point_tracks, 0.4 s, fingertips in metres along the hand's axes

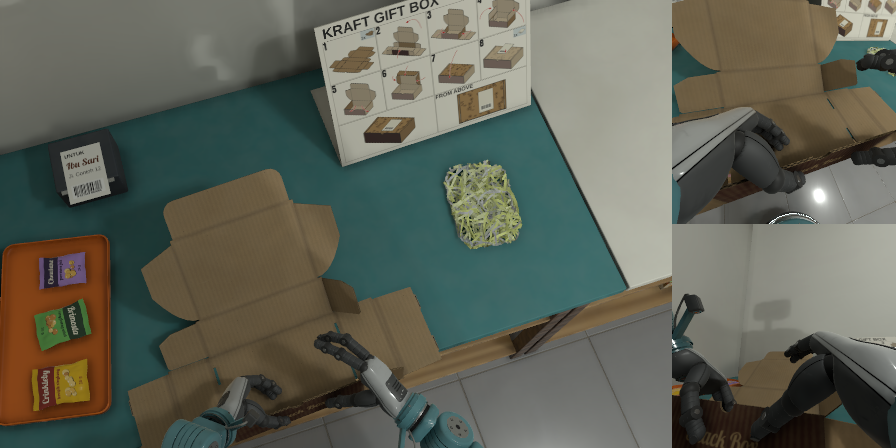R -15 250 1235, -90 -4 44, -13 -93 -35, 96, tips 15 -12 123, 21 106 124, 4 106 125. L -100 316 1282, 71 32 63, 33 63 -70, 46, tips 16 -16 124, 21 -77 125, 6 -77 124. Base. Camera 1338, 0 -38 -93
0: (392.8, 382.4, 1.181)
1: (330.6, 401.6, 1.255)
2: (321.2, 342.3, 1.214)
3 thumb: (0.015, -0.012, 0.123)
4 index: (0.021, 0.106, 0.124)
5 middle: (0.004, 0.106, 0.125)
10: (221.3, 392.6, 1.207)
11: (282.4, 420.4, 1.259)
12: (272.0, 389.9, 1.305)
13 thumb: (0.016, -0.016, 0.124)
14 index: (0.021, -0.077, 0.125)
15 middle: (0.006, -0.077, 0.124)
base: (0.000, 0.000, 0.000)

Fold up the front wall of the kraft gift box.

0: (390.9, 377.9, 1.184)
1: (329.0, 397.4, 1.258)
2: (319.5, 338.0, 1.217)
3 thumb: (0.015, -0.013, 0.123)
10: (222.2, 394.3, 1.211)
11: (284.8, 427.7, 1.254)
12: (271.2, 388.0, 1.316)
13 thumb: (0.015, -0.007, 0.124)
14 index: (0.021, -0.086, 0.125)
15 middle: (0.004, -0.089, 0.125)
